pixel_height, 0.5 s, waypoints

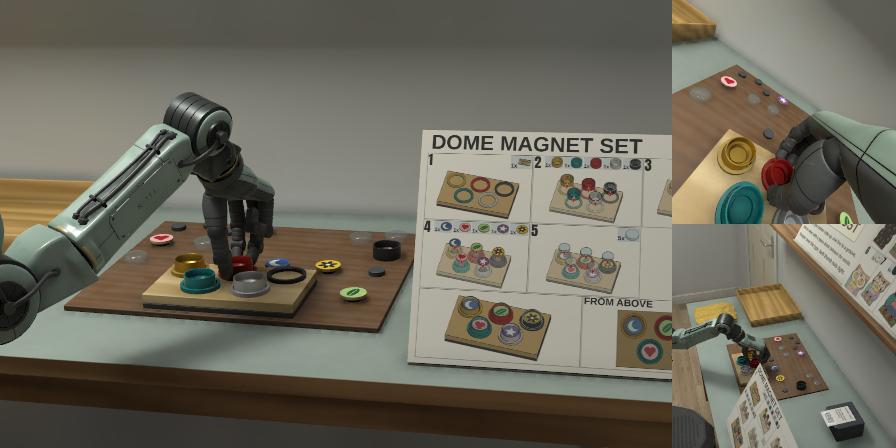R -164 567 1522, 0 100 0, 35 0 94, 39, tips 20 25 149, 31 82 150, 8 84 149, -14 52 67. Base. Camera 622, -1 32 95, 100 3 0

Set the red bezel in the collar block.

R234256058500500500508t500496500i500506500m500508500r500500502 B501500500
